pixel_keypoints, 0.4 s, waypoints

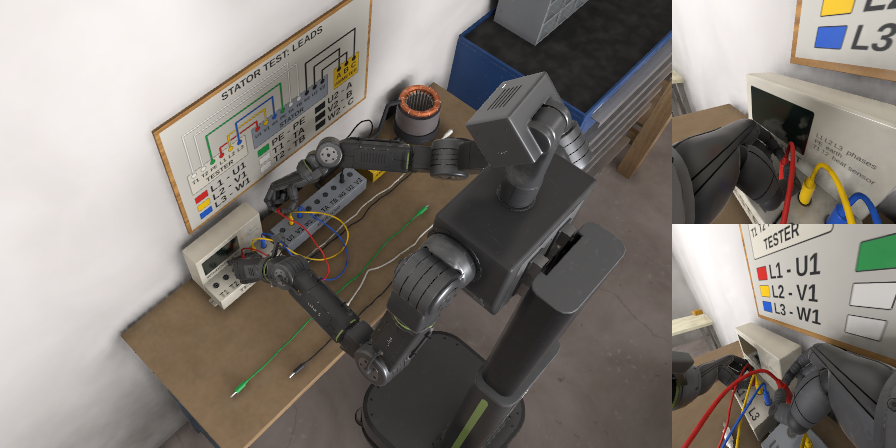R -144 -27 1656, -19 96 22, -97 -22 12, 0, tips 16 30 90, 15 48 91, 5 38 53, -8 36 47, -19 35 42. L -236 85 1679, -21 -22 95, 96 -24 16, 1, tips 18 -29 90, 15 -48 93, 5 -37 53, -8 -36 47, -18 -35 42. Base. Camera 2383, 1 -53 -85

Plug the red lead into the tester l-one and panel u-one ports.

R450418507444488507439486507t502521487i505480483m500500500r500499501l500500500 L411567499412546499401550499t500503500i500496500m500500500r500501500l501501501 B500500500
